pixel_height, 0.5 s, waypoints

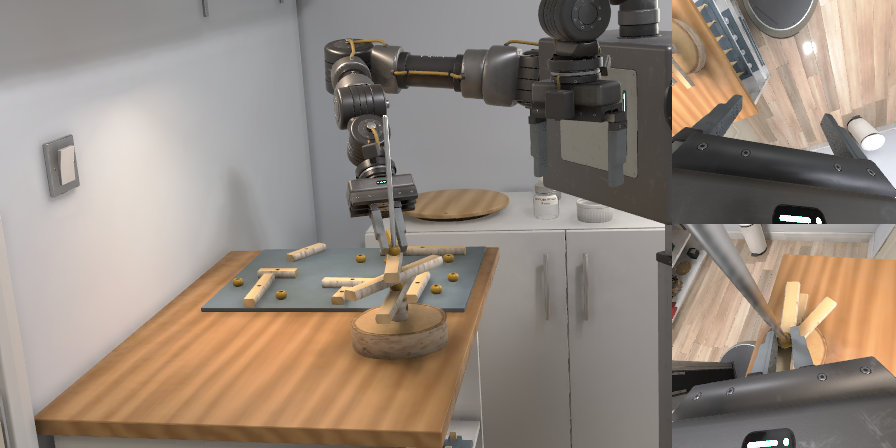R 58 443 1614, 12 71 -70, -98 -1 -18, 20. L 299 289 1345, 0 100 0, 65 1 -76, 110. Base. Camera 611, -2 24 97, 100 8 0

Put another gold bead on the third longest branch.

R392243168500500500518 L576171322 B500500500
